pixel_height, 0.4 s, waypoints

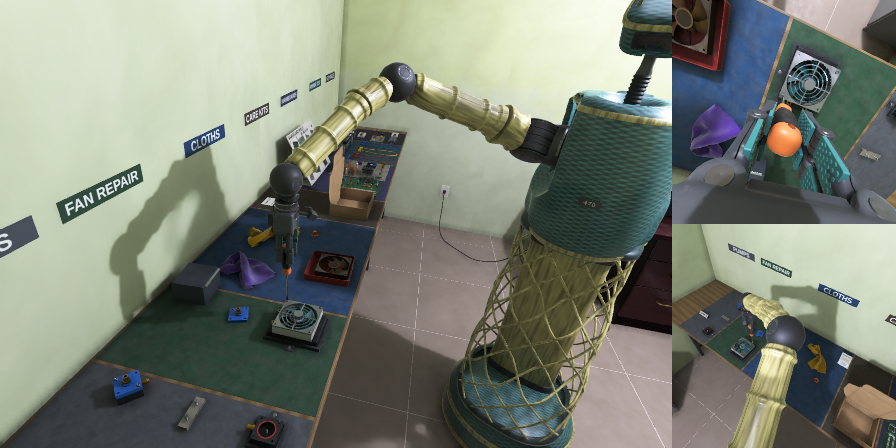R -108 620 935, 0 100 0, -16 0 -99, 31. Base. Camera 858, 3 48 88, 100 -6 0

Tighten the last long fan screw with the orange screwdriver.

R287252238500399500469 B500500500
